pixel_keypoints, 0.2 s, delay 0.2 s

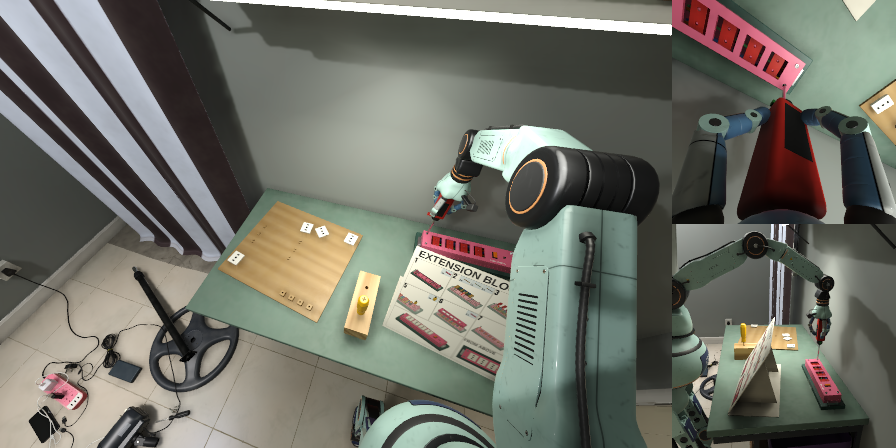R 351 -50 799, -2 57 82, -96 -24 14, 40, tips 0 -26 145, 22 18 144, -29 10 145. Base. Camera 803, 0 -61 -79

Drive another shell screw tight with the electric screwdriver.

R618438495610477499597474492t500520491i464486477m536481477
